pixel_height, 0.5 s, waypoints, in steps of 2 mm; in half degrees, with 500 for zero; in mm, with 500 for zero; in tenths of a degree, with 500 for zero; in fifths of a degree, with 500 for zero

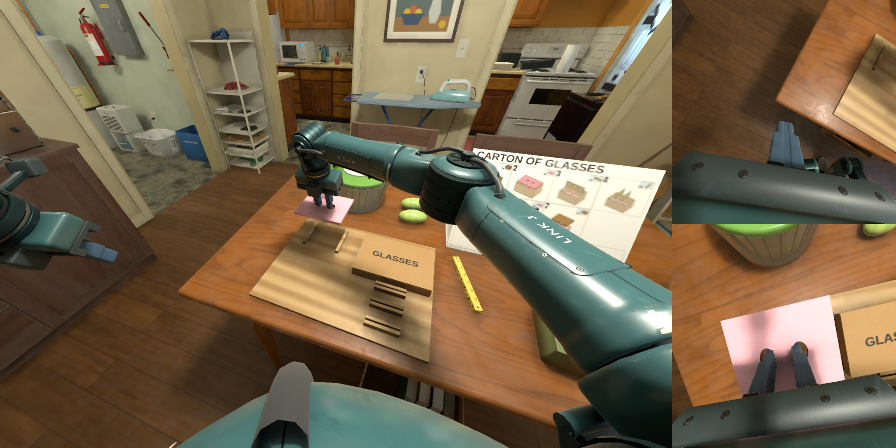R -33 371 528, 10 97 24, 93 -1 -36, 22. L -400 291 262, 2 91 42, 100 0 -5, 0. Base. Head -9 40. Camera 1273, 0 64 77, 100 0 0

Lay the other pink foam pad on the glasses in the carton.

R323201456500500500495 L104254491 B500500496
